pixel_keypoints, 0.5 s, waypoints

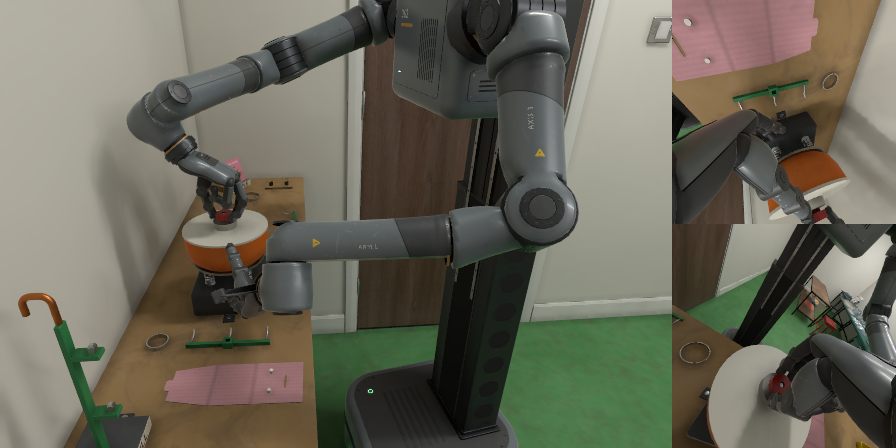R -229 -25 886, 0 90 44, 100 1 -2, 25, tips 18 24 123, 25 66 125, 6 64 124, -14 43 56. L -189 97 810, -53 -46 71, 1 -84 -54, 96, tips 17 13 122, 29 -106 123, 6 -107 125, -18 -107 121. Base. Camera 579, 0 -90 -44

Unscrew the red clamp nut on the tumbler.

R381395501380479501395480501t500506499i500496499m500497499r500500501 L425633501395537501402609501t500500500m500500500r500500500 B500500500
